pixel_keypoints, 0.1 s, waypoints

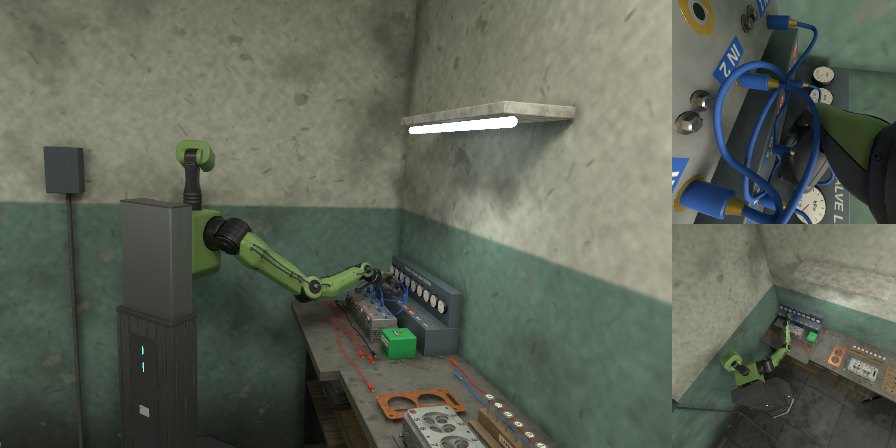R 283 301 1893, 81 58 -10, 25 -19 95, 0, tips 13 36 106, 19 58 109, 7 45 63, -10 43 56. Base. Camera 1513, 5 -99 -16

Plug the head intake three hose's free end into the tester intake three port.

R541576500563603497564599504t504489502i499510499m500499511r500498506 B500500500
